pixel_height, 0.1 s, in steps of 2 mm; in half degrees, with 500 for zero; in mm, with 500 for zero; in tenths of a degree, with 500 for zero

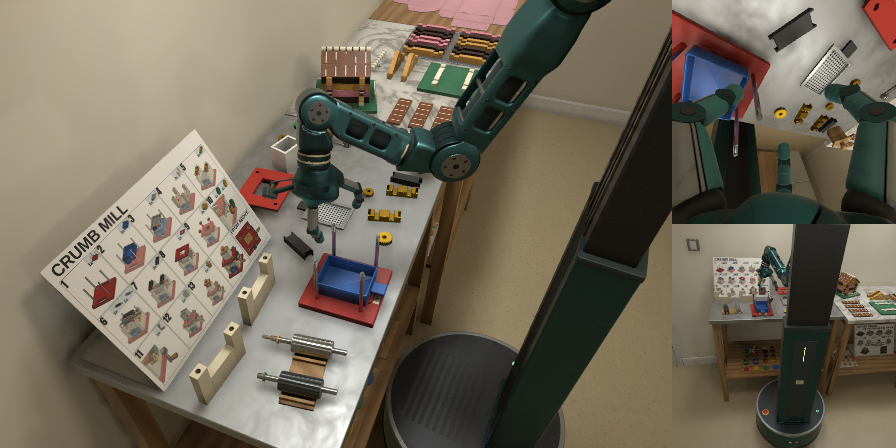R -19 695 765, 16 94 30, 28 -33 90, 103, tips 0 -60 153, 52 30 152, -51 30 152. Base. Camera 1700, 0 69 72, 100 0 0

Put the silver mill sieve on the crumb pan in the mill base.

R321207496505482502499t500500500i501500500m500500500
